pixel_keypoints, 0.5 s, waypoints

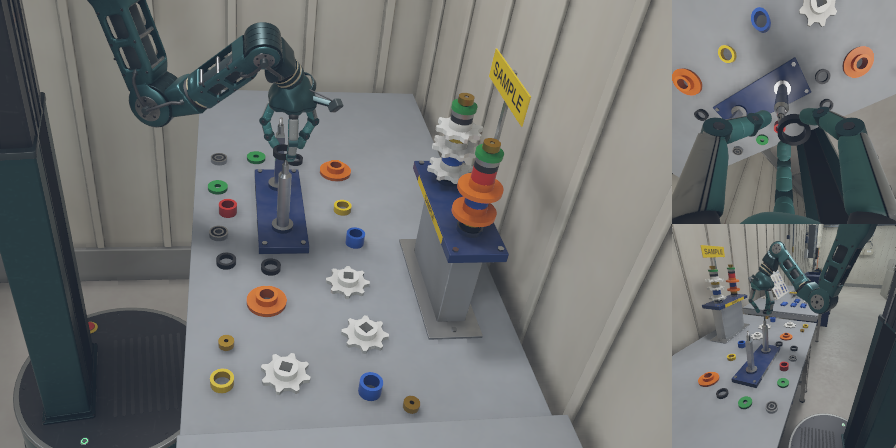R -95 -159 1409, -9 78 62, -79 33 -52, 41, tips 0 -26 153, 26 15 154, -26 15 154. Base. Camera 995, 9 -78 -62

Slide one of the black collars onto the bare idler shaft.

R459302513465375509446384515t500500500i488493496m512493496 B500500500
